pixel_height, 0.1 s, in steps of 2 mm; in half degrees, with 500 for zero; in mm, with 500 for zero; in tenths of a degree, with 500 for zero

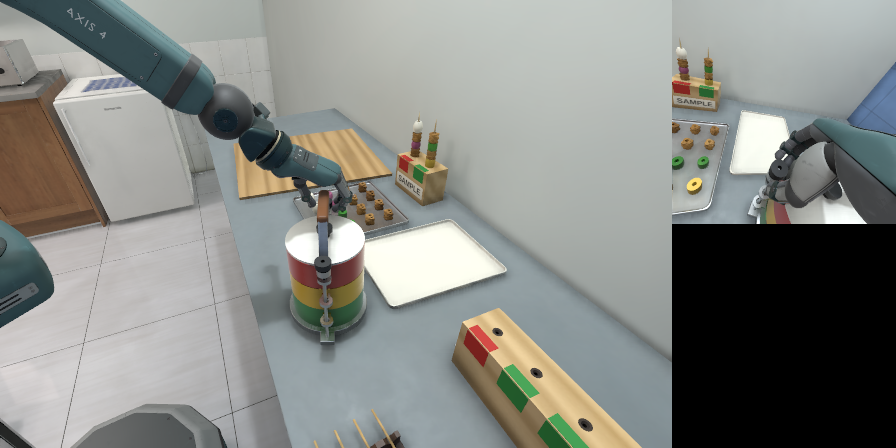R -31 345 552, 7 94 33, 98 0 -19, 31, tips 13 24 124, 24 70 125, 6 70 126. Base. Camera 1382, -1 58 81, 100 2 0

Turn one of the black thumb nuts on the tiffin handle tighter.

R323200519500500500499t502500500i500499500m500499500 B500500500
